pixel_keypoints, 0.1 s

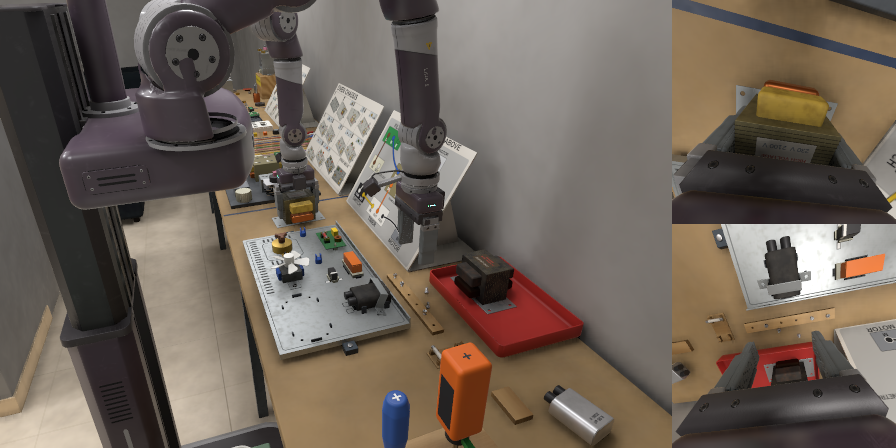R 152 44 905, 2 90 44, -32 -41 85, 75. L -107 -39 1330, 2 89 45, 94 -18 31, 91. Base. Camera 568, -3 -89 -45

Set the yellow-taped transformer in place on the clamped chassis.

R581446500 L459412497478468496444477498 B500500500
